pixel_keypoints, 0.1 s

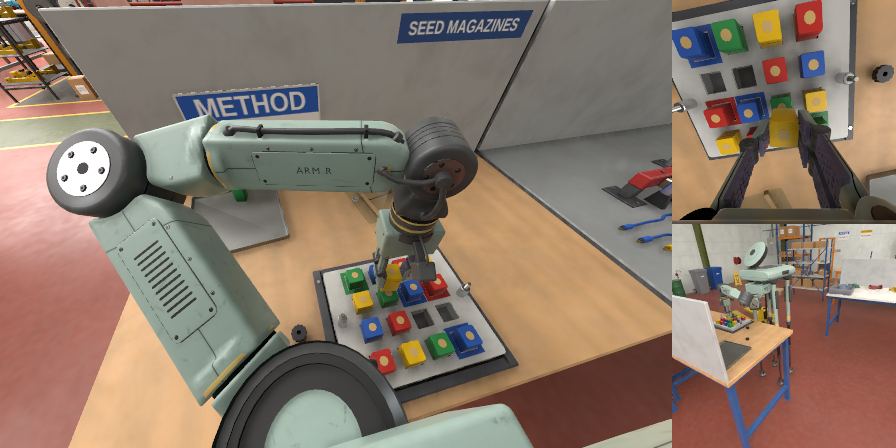R 106 93 428, -1 67 74, -100 4 -5, 33. Base. Camera 497, 0 -68 -74

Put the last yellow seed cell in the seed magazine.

R603536439593592453569597447 B500500500
